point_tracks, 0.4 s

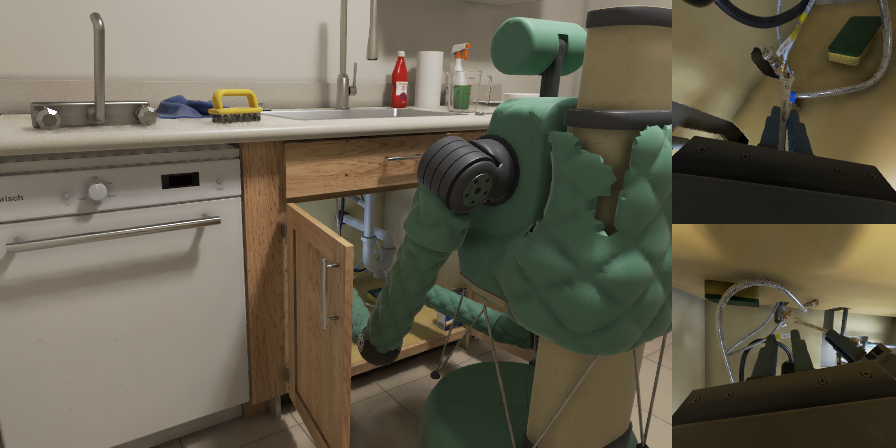R 179 274 1981, -59 16 79, -67 45 -59, 20. L 9 267 2000, 5 32 95, 71 65 -25, 12. Base. Camera 906, 1 -96 -28
0: (400.2, 289.5, 1.886)
1: (382.4, 288.4, 1.993)
2: (376.3, 293.6, 1.969)
10: (336.0, 282.8, 1.887)
11: (340.1, 291.4, 1.996)
12: (334.5, 286.0, 2.004)
base: (0.000, 0.000, 0.000)

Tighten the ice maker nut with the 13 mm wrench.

0: (400.2, 289.5, 1.886)
1: (382.4, 288.5, 1.993)
2: (376.3, 293.7, 1.969)
10: (335.1, 278.9, 1.907)
11: (338.9, 288.0, 2.016)
12: (335.5, 284.5, 2.022)
